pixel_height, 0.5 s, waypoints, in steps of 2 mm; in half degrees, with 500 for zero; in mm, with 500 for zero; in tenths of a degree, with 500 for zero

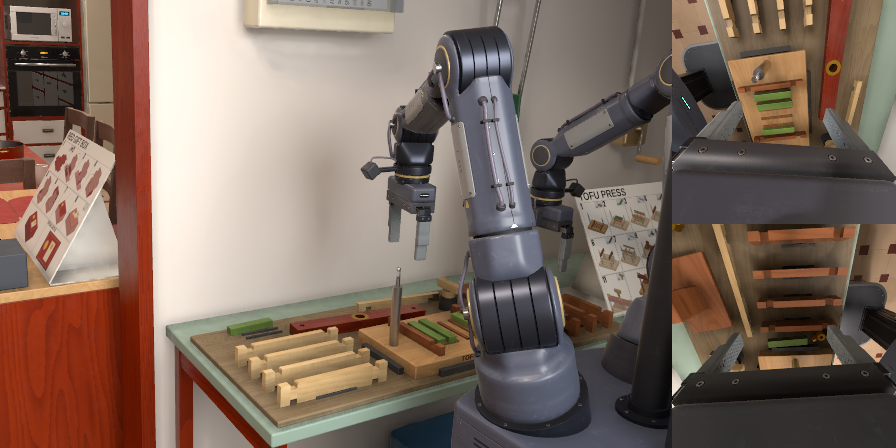R 454 448 1499, 0 100 0, 57 0 -82, 110. L 150 380 1322, 0 100 1, -34 -1 94, 106. Base. Camera 1402, 1 25 97, 100 -5 0

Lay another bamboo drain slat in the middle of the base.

R538257477 L329252495499569500503 B500500500
